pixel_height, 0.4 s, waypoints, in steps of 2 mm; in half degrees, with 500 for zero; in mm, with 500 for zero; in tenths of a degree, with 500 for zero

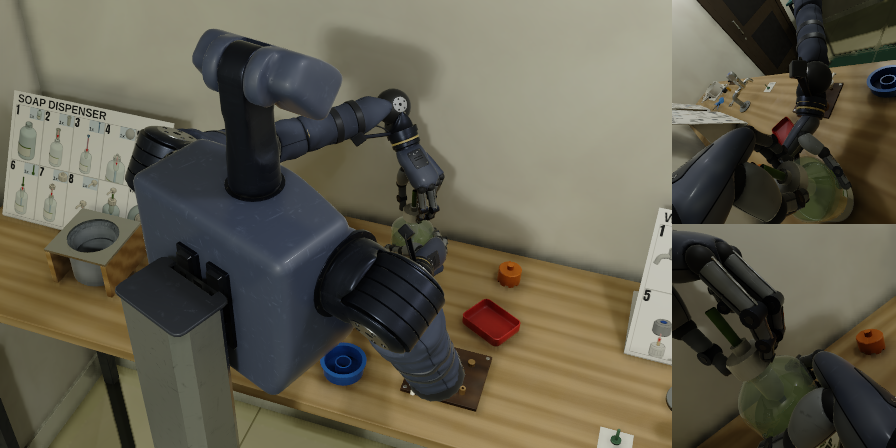R 151 1256 1452, -41 42 81, 89 0 45, 90, tips 15 -4 124, 20 105 124, 4 97 126, -13 98 122, -27 94 107. L 156 1167 1446, 0 100 0, -57 0 82, 35, tips 26 -20 124, 23 -71 125, 5 -69 125, -10 -43 56, -22 -42 51. Base. Camera 2201, 0 64 77, 100 1 0

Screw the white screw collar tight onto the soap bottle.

R410239474499498500506t501490498i501506496m500510500r500510499l499511494 L413208519500502500517t496510500i500489500m500489500r500502502l501501502 B500500500
